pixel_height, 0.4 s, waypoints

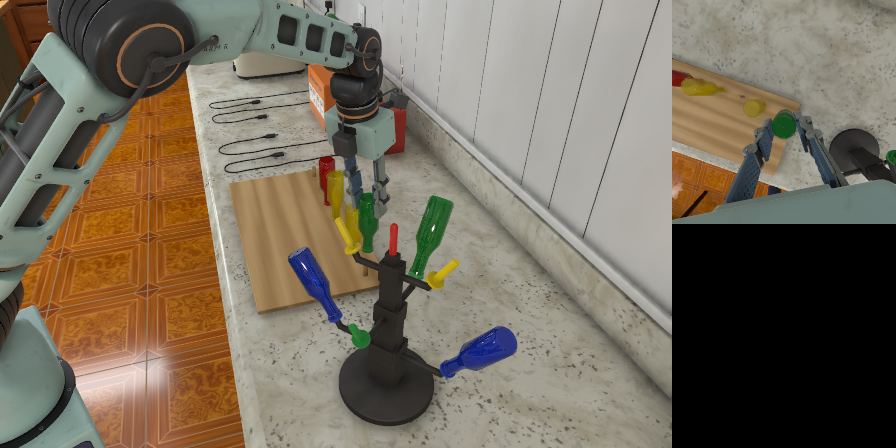R 46 493 762, 11 98 14, 77 1 -64, 37. Base. Camera 680, -1 58 81, 100 2 0

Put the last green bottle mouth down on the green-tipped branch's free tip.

R394138324500501499496 B500500500
